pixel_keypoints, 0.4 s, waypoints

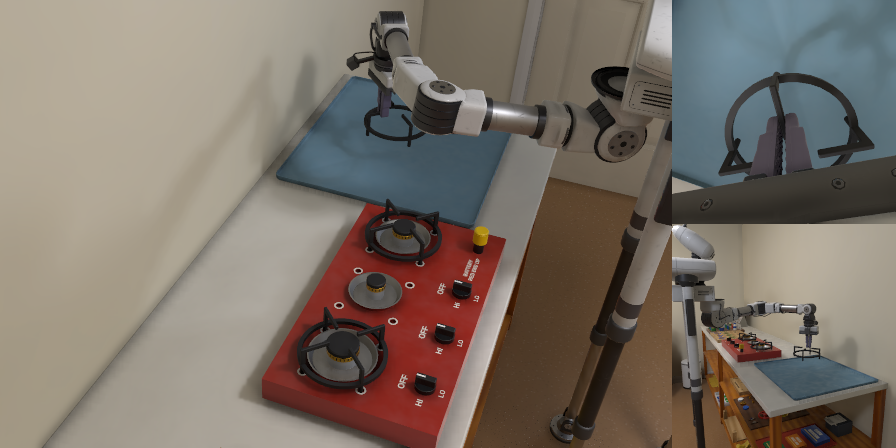R 116 -279 2007, -4 79 62, -36 -59 72, 6. Base. Camera 1164, 4 -78 -62

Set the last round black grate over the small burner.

R546285424544359428541352426 B500500500
